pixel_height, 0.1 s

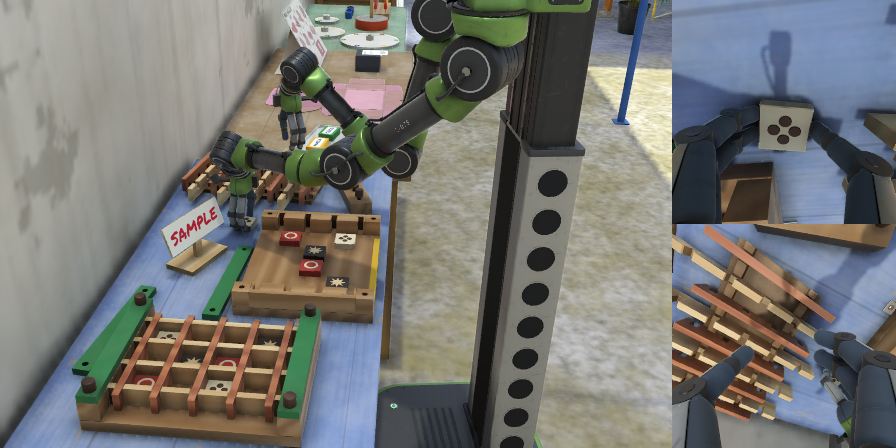R -119 745 1894, 0 100 0, 42 0 -91, 61, tips 0 -40 146, 12 38 147, -12 38 147. L -232 896 1705, 0 100 0, 27 0 96, 46, tips 0 32 146, 12 -31 147, -12 -31 147. Base. Camera 914, 0 47 88, 100 -1 0

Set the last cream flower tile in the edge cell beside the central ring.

R290139169500500500501t500500500i500501500m500501500 L244218023500500500483t500480493i500515495m500515495 B500500500
